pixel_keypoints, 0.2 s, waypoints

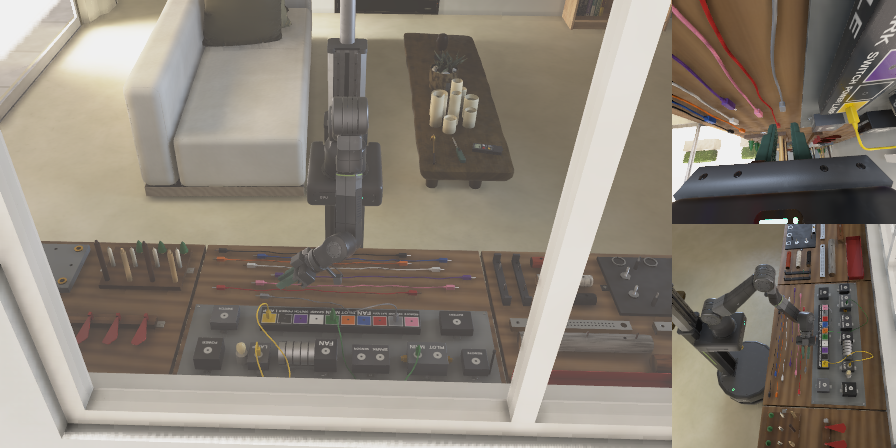R -158 170 1944, -75 47 46, -9 62 -78, 19. Base. Camera 1422, 0 -78 -63

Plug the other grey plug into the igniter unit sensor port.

R475563508446584506445597506 B500500500
